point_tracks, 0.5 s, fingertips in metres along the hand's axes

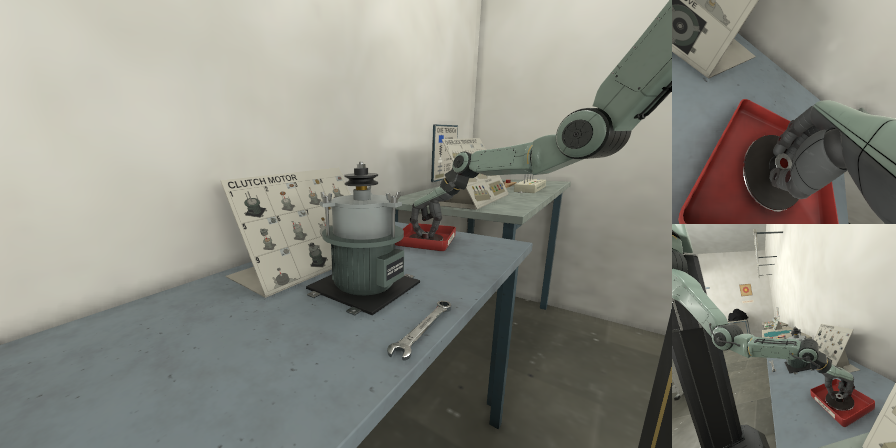R 313 27 1099, 4 97 24, -73 -13 67, 20, tips 20 36 148, 31 73 150, 8 78 149, -13 52 68. Base. Camera 337, -4 -97 -24
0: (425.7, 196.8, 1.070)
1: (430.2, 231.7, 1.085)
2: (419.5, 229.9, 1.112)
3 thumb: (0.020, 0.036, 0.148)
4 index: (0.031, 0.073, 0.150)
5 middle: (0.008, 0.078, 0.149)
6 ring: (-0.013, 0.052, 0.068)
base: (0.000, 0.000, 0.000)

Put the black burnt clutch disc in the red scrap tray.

0: (425.7, 197.1, 1.070)
1: (430.7, 232.1, 1.084)
2: (419.0, 230.2, 1.114)
3 thumb: (0.020, 0.034, 0.148)
4 index: (0.031, 0.074, 0.150)
5 middle: (0.008, 0.080, 0.150)
6 ring: (-0.013, 0.051, 0.068)
